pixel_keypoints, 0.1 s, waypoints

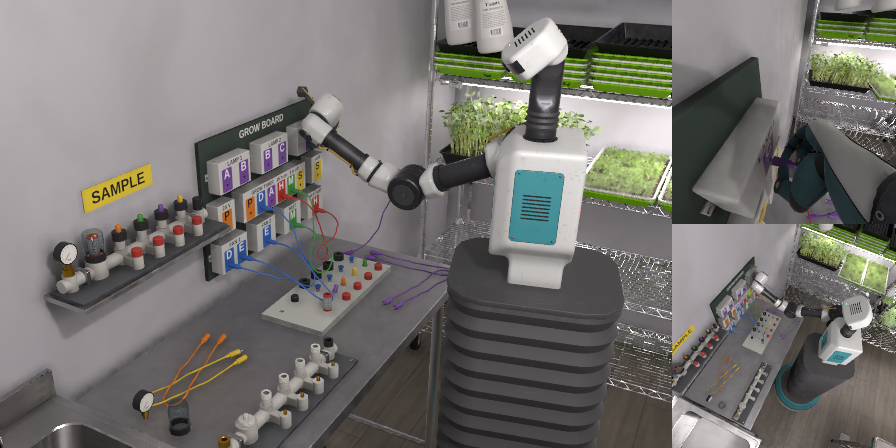R -60 -225 2117, -45 64 62, 58 -33 75, 1, tips 16 34 107, 19 55 109, 6 45 62, -10 43 56, -22 42 51. Base. Camera 975, 0 -92 -40

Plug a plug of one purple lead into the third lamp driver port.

R494339502475385504477383501t504522486i506476480m500500500r500500500l500500500 B500500500
